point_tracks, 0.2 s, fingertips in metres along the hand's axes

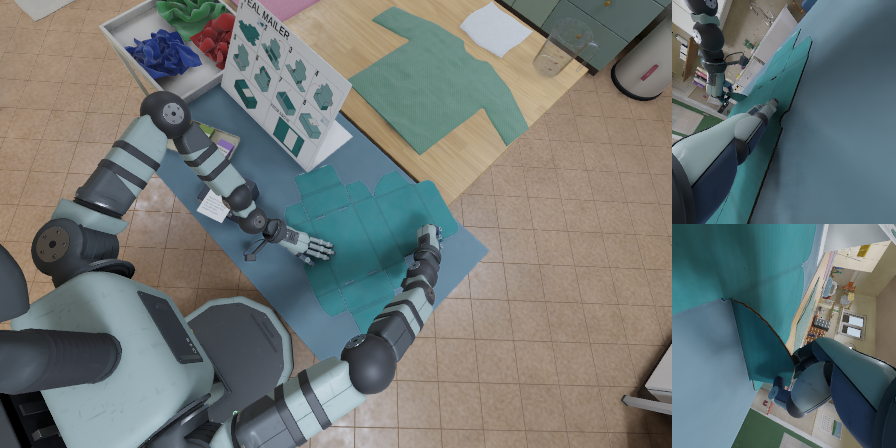R 281 39 970, 69 1 72, -30 -90 30, 0, tips 14 30 90, 16 42 92, 5 37 54, -8 35 48. L -100 81 1010, 7 35 94, -97 -18 14, 31, tips 47 -87 63, 22 -125 75, 3 -136 77, -16 -127 75. Base. Camera 1814, 6 -33 -94
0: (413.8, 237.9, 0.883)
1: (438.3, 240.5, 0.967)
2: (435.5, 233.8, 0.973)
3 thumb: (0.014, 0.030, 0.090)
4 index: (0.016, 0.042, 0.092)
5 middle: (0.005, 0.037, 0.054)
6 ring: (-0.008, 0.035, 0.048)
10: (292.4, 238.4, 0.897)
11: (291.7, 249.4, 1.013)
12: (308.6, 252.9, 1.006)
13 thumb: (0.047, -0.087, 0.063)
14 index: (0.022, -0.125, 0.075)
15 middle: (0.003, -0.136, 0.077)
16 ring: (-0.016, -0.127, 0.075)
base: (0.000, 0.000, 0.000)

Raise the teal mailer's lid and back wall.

0: (414.3, 240.3, 0.882)
1: (438.4, 241.6, 0.967)
2: (435.3, 235.0, 0.973)
3 thumb: (0.017, 0.047, 0.080)
4 index: (0.020, 0.026, 0.079)
5 middle: (0.005, 0.038, 0.053)
10: (293.7, 246.0, 0.902)
11: (293.0, 256.2, 1.017)
12: (304.5, 258.4, 1.014)
14 index: (0.022, -0.116, 0.086)
15 middle: (0.004, -0.123, 0.093)
16 ring: (-0.015, -0.119, 0.085)
